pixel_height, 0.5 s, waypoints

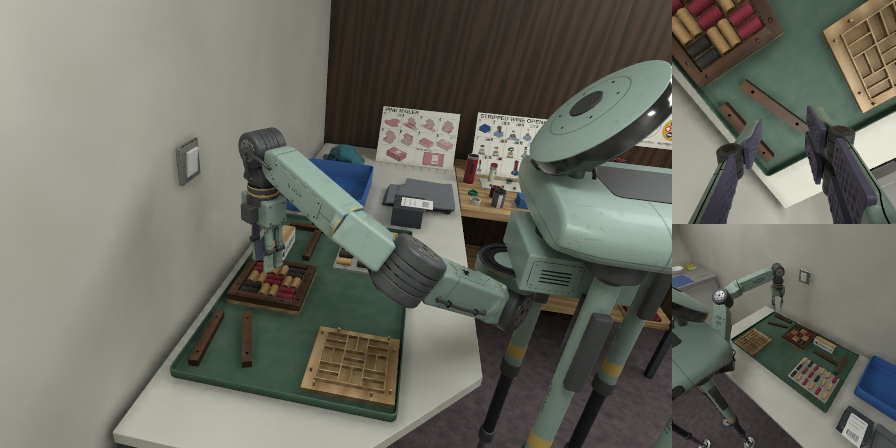R -121 516 815, 1 100 0, 73 -1 -68, 41. Base. Camera 741, 3 46 89, 100 -6 0

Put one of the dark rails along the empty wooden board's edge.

R246298112500429501493
